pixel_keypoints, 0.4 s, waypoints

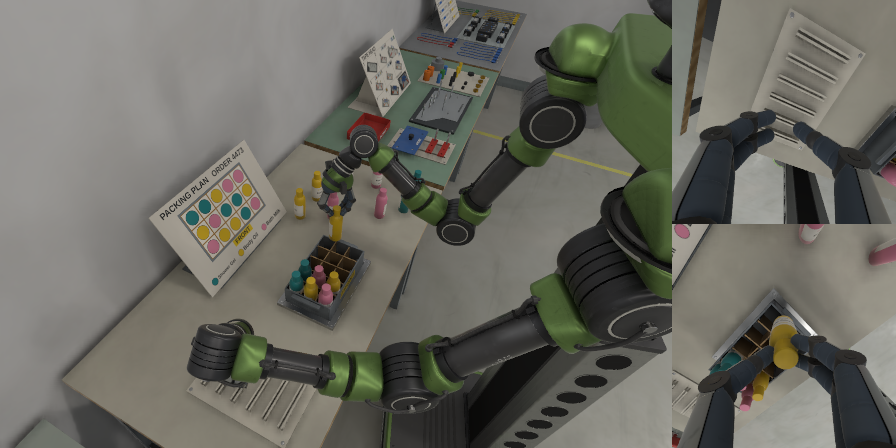R 1 -40 1166, -3 69 72, 91 -28 30, 15, tips 0 -17 145, 12 16 147, -12 15 146. L -203 316 865, -5 70 72, 12 -71 70, 19, tips 0 19 145, 12 -17 147, -12 -18 147. Base. Camera 1018, 4 -70 -71

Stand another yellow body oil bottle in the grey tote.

R475467444472516450479512447t500514495i500487495m500490496 L399675500408704497404726503t500500500i500500500m500501500 B500500500
